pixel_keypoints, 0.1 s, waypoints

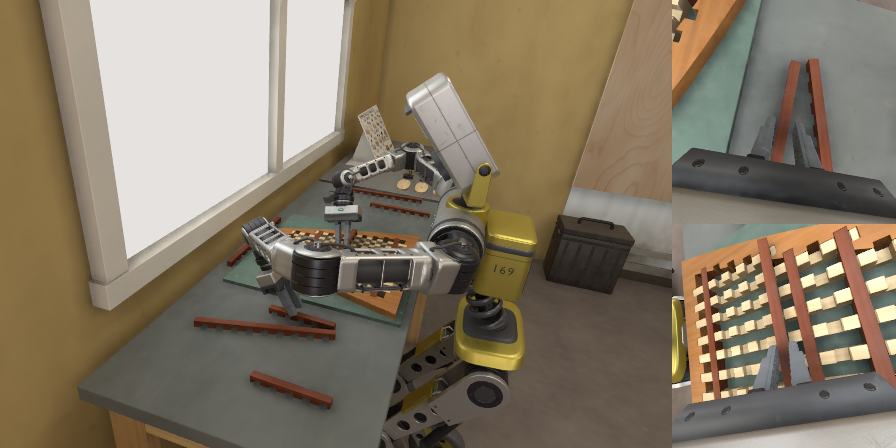R 21 64 1333, -2 99 -13, -94 3 34, 15. L -101 204 1046, 40 89 23, -33 37 -87, 25. Base. Camera 670, 8 -90 -42

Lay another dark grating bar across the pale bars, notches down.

R506474500508530503501529499 L437562501454632502462617502 B499500500
